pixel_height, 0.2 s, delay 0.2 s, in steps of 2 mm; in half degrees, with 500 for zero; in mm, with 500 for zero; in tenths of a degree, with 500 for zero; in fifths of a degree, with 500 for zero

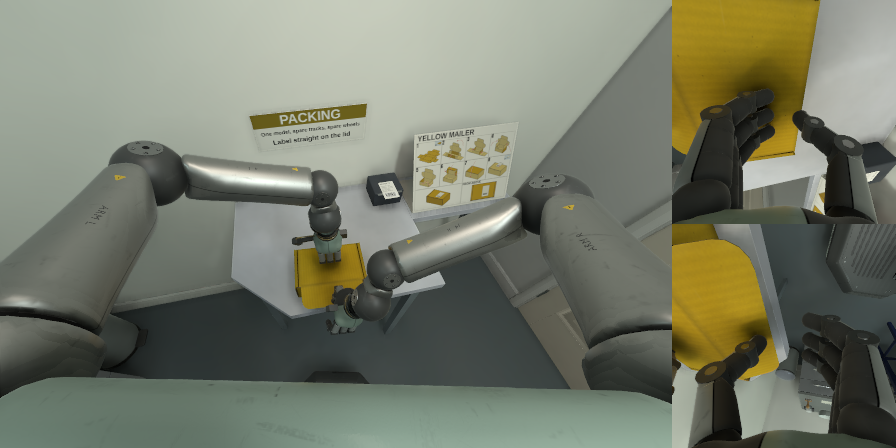R 0 696 217, -30 93 21, 10 25 -96, 39, tips 0 -29 145, 23 28 147, 0 28 147, -23 28 147. L -21 658 396, 2 98 21, -11 -21 97, 20, tips 0 19 145, 23 -20 148, 0 -19 147, -23 -17 147. Base. Head 1 53. Camera 1564, 0 80 60, 100 0 0

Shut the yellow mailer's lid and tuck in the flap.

R335309446493500499503t500497500i500500500m500500500r500501500 L326234459483501488498t500500500i500502499m500502499r500500500 B500500500
